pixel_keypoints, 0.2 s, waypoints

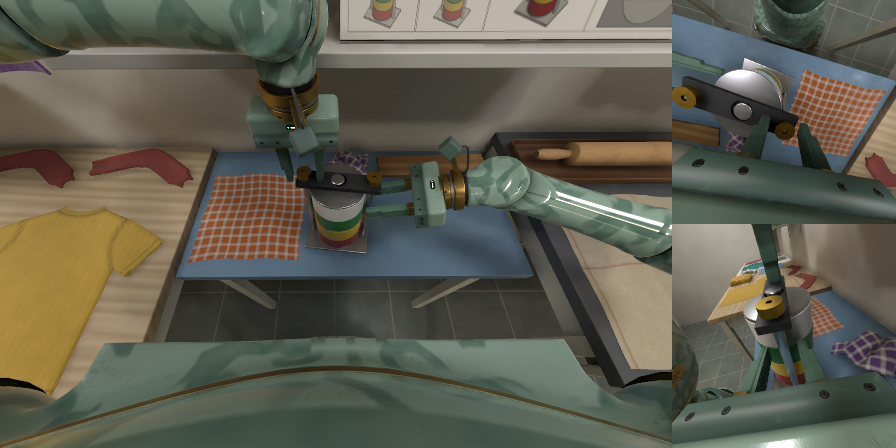R 71 -44 433, -94 10 33, 8 -87 48, 38. L -53 -88 381, 0 49 87, -100 3 -2, 40. Base. Camera 505, 0 -48 -88

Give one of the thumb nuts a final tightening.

R604451498 L455321496 B500500500
